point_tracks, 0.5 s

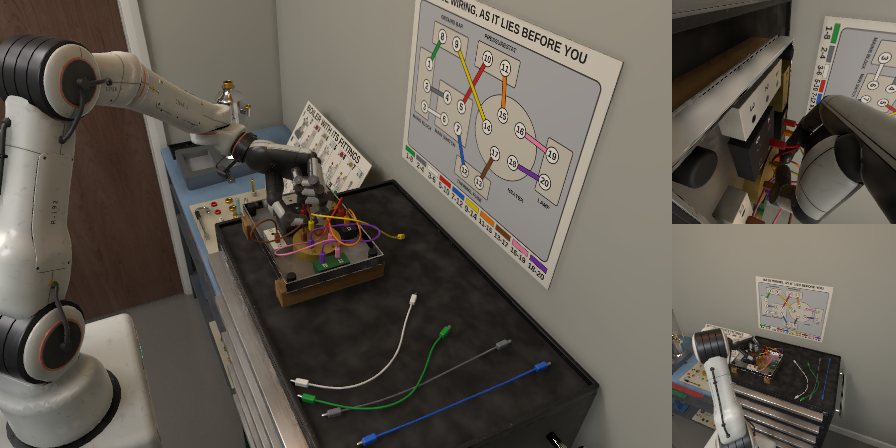R -48 0 1083, 35 88 -31, 91 -24 33, 0, tips 24 53 155, 26 78 157, 9 64 89, -14 61 80, -31 59 72. Base. Camera 740, 0 -80 -60
0: (291.7, 171.9, 1.120)
1: (306.4, 224.4, 1.079)
2: (315.7, 221.9, 1.086)
3: (0.024, 0.053, 0.155)
4: (0.026, 0.078, 0.157)
5: (0.009, 0.064, 0.089)
6: (-0.014, 0.061, 0.080)
7: (-0.031, 0.059, 0.072)
base: (0.000, 0.000, 0.000)

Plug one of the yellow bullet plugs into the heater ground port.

0: (291.5, 173.9, 1.123)
1: (306.2, 226.3, 1.082)
2: (315.5, 223.9, 1.089)
3: (0.024, 0.054, 0.154)
4: (0.026, 0.077, 0.157)
6: (-0.014, 0.061, 0.079)
7: (-0.030, 0.059, 0.072)
